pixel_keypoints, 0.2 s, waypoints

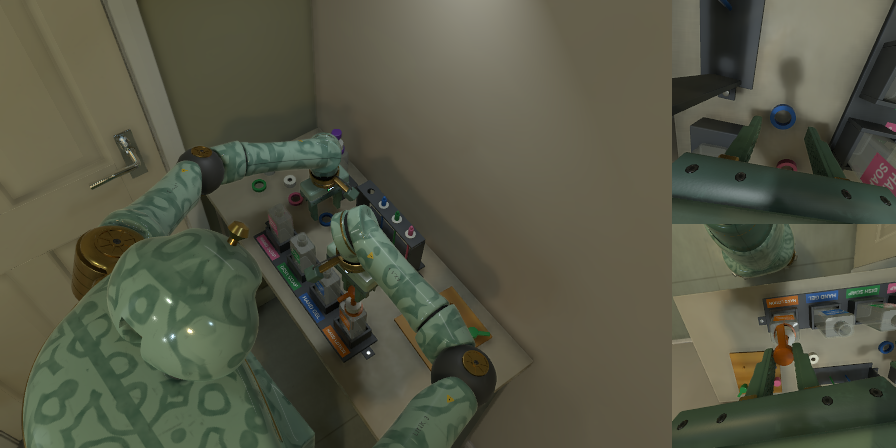R 36 131 1133, 1 57 82, -65 -62 44, 23. L -26 -37 1434, 0 57 82, -82 47 -32, 57. Base. Camera 2025, -1 -57 -82

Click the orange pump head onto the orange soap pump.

R518555509522608511512592507 L488431500 B500500500
